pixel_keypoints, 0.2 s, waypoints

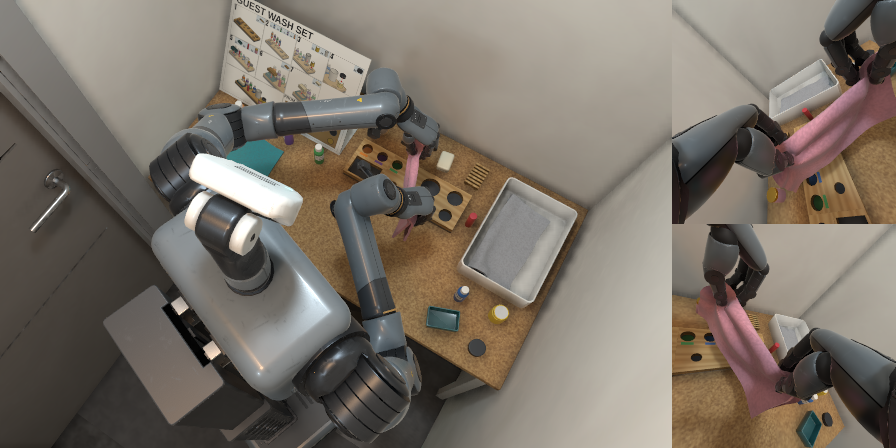R 174 -28 1297, 0 36 93, 96 -25 9, 2, tips 13 37 124, 24 55 126, 6 56 127, -13 48 121. L 197 -177 1358, -1 36 93, -96 -27 10, 1, tips 18 -39 123, 24 -57 125, 6 -57 126, -13 -50 121. Base. Camera 1408, 0 -36 -93

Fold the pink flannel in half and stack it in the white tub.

R580449500571482500576480500t509539480i498477489m500485493r501499500 L587353499577390499582392500t504467483i498520491m500513494r500500500 B584491369
